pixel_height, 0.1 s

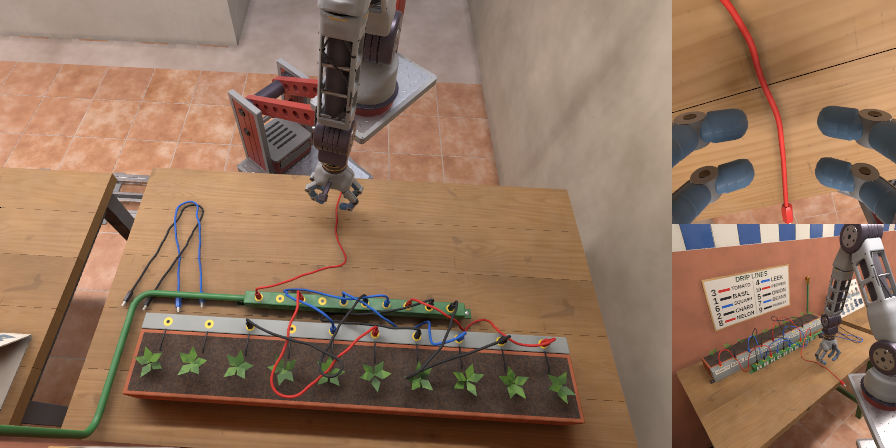R 6 885 572, 0 100 0, -95 0 31, 40, tips 18 -28 130, 18 27 131, -18 28 131, -18 -28 131. Base. Camera 939, 1 87 49, 100 -1 0

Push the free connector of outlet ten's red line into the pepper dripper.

R334200050500495500496t500503501i500497500m500497500r500503500
